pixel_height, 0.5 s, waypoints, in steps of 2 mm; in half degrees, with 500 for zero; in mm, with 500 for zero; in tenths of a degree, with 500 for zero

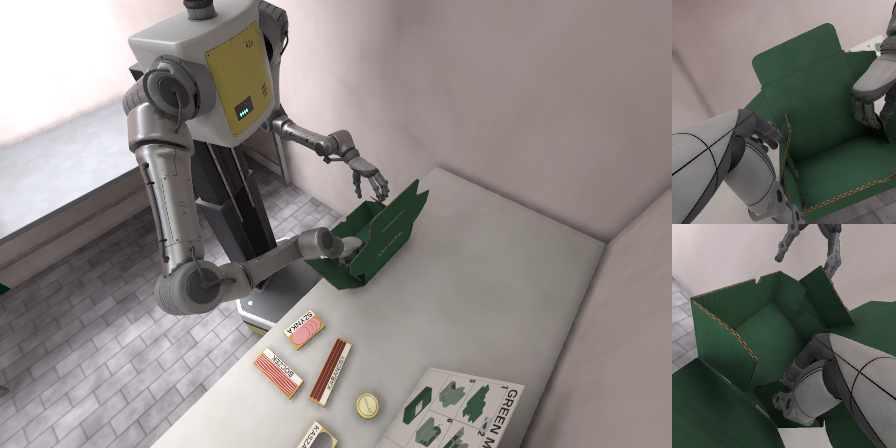R 23 869 542, 22 96 -20, 67 0 74, 0, tips 17 43 132, 19 56 134, 6 54 134, -11 51 130. L 85 802 788, 18 87 -46, -70 45 56, 95, tips 10 4 133, 24 -106 136, 6 -107 135, -11 -107 131. Base. Camera 1723, -4 77 64, 100 5 0

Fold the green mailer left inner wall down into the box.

R354264425500500501500t498527487i502484493m499492496r500499499 L366204445500501500490t500488501i501504501m500503500r500505500 B500500500
